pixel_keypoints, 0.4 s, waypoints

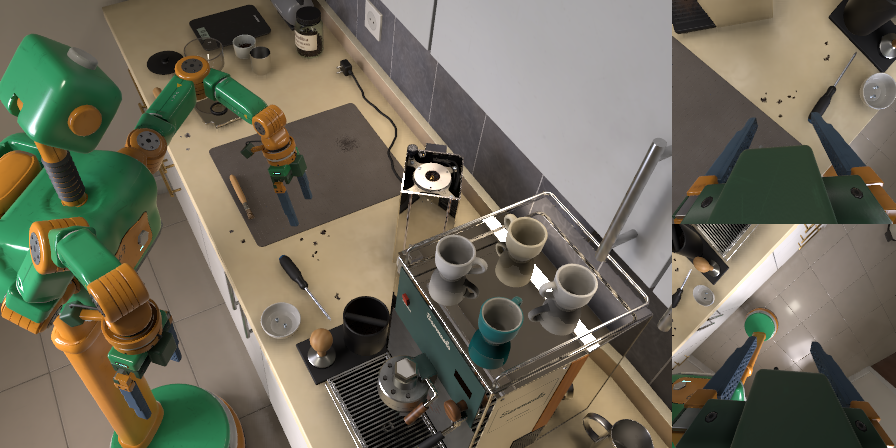R -248 221 945, 0 63 78, -32 74 -60, 80. L -79 -37 1497, 24 74 63, -30 67 -68, 80. Camera 1262, 0 -63 -78

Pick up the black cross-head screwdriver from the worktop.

R304670500 L443471507444554510476515494
